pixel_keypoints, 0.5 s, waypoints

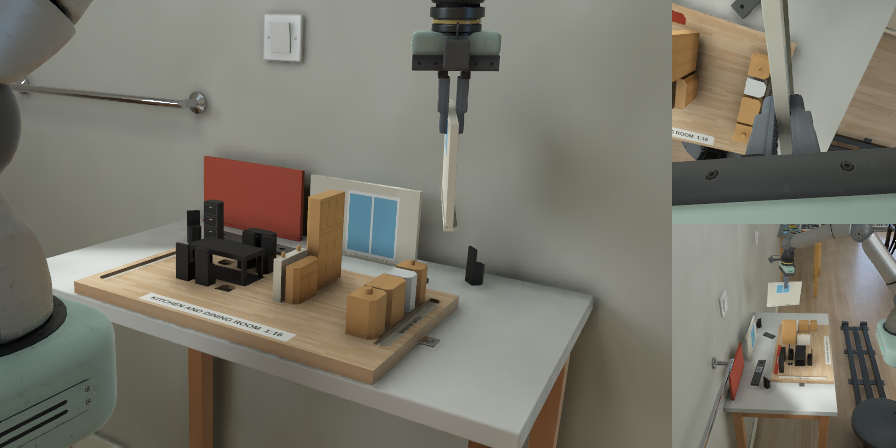R 157 -136 889, 1 94 34, 99 4 -12, 10. Base. Camera 360, 5 -97 -25

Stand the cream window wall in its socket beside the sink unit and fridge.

R587320445573459445590463435
